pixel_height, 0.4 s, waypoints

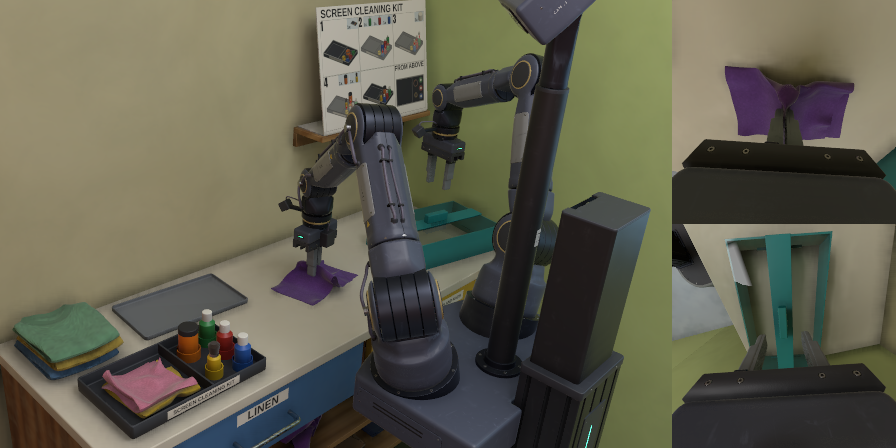R 313 661 1760, 0 100 0, -59 0 81, 50. L 2 813 1516, 0 100 0, 58 0 81, 3. Base. Camera 854, 3 41 91, 100 -7 0

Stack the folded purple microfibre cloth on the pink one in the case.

R437180192 L313225162500481500501 B500500500
